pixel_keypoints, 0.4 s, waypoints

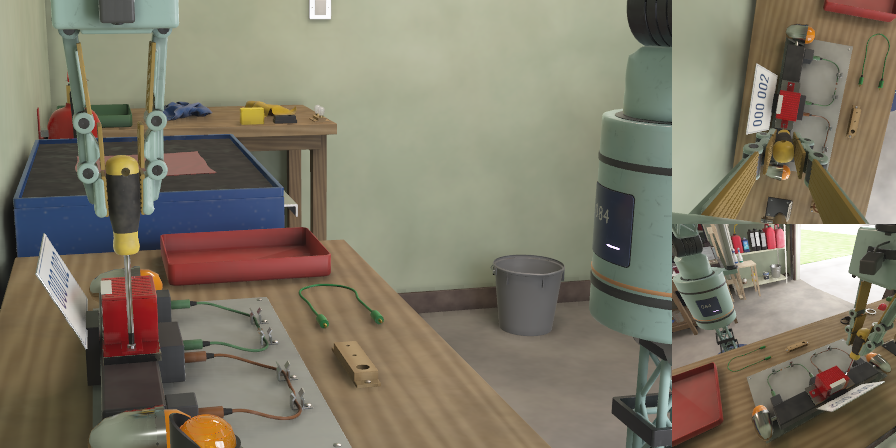R -218 -35 1007, 0 97 24, 97 -6 25, 32. Camera 434, 0 -97 -23

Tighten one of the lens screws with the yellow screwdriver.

R284278503281453513297456492
